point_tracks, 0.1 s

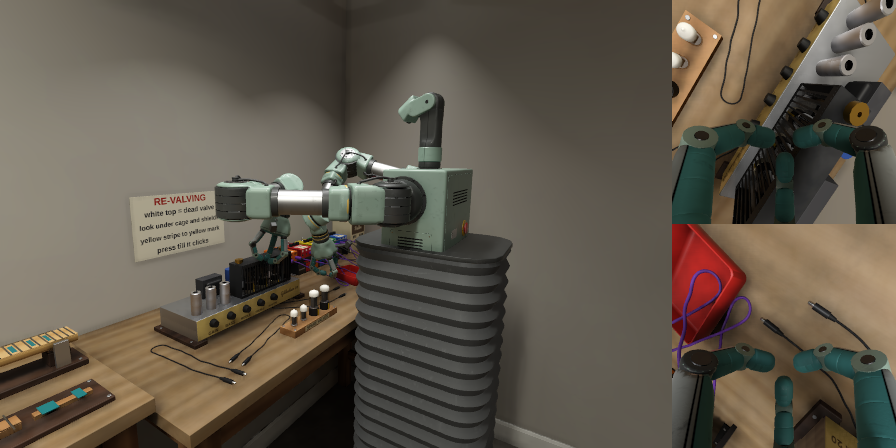R -23 184 1308, 19 88 45, -54 47 -70, 20, tips 0 -18 132, 16 9 132, -15 9 133. L -219 116 1107, -30 95 0, -80 -25 -55, 20, tips 0 18 133, 15 -9 133, -16 -8 133. Base. Camera 482, 1 -98 -17
0: (322.2, 245.4, 1.255)
1: (331.8, 270.1, 1.323)
2: (325.7, 276.4, 1.294)
3: (0.000, -0.018, 0.132)
4: (0.016, 0.009, 0.132)
5: (-0.015, 0.009, 0.133)
10: (276.2, 223.7, 1.107)
11: (258.5, 259.3, 1.096)
12: (270.2, 261.8, 1.118)
13: (0.000, 0.018, 0.133)
14: (0.015, -0.009, 0.133)
15: (-0.016, -0.008, 0.133)
base: (0.000, 0.000, 0.000)

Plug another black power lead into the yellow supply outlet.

0: (322.1, 245.6, 1.255)
1: (331.7, 270.3, 1.323)
2: (325.7, 276.5, 1.294)
4: (0.015, 0.009, 0.132)
10: (278.7, 225.8, 1.102)
11: (259.6, 260.5, 1.101)
12: (273.0, 264.0, 1.116)
14: (0.016, -0.009, 0.133)
15: (-0.018, -0.015, 0.135)
